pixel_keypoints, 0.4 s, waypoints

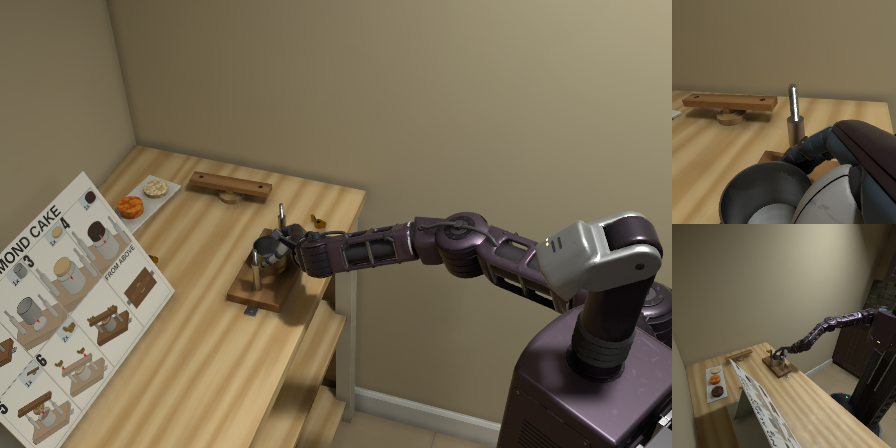R -125 51 1611, -68 37 63, 30 -65 70, 62, tips 12 1 105, 19 78 107, 5 73 105, -8 36 47, -18 35 43. Base. Camera 2042, -1 -74 -67

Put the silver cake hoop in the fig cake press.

R476504500428562497446513504t500493500i500505499m500513500r500499505l500499503 B500500500
